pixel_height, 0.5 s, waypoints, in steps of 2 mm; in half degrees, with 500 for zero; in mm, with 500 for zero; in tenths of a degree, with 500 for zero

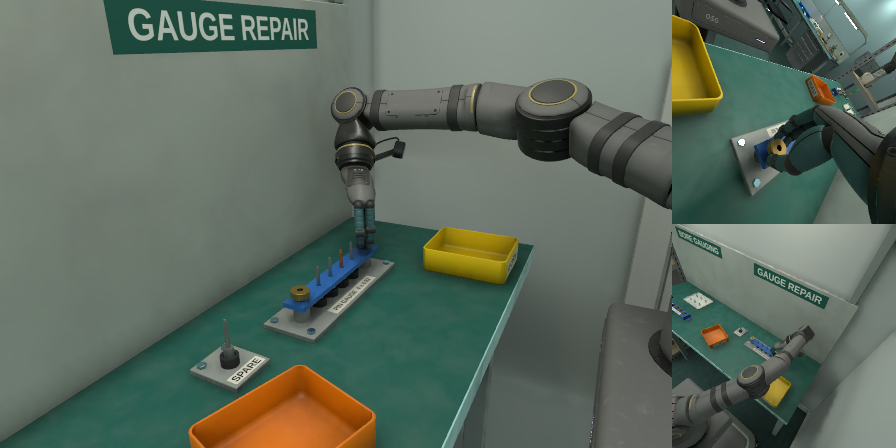R 36 287 707, -1 100 0, -3 0 -100, 19, tips 12 23 104, 20 55 105, 5 55 105. Base. Camera 1142, -1 35 94, 100 3 0

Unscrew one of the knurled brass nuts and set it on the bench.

R363238428500586500509t501495500i500506500m500505500 B500500500
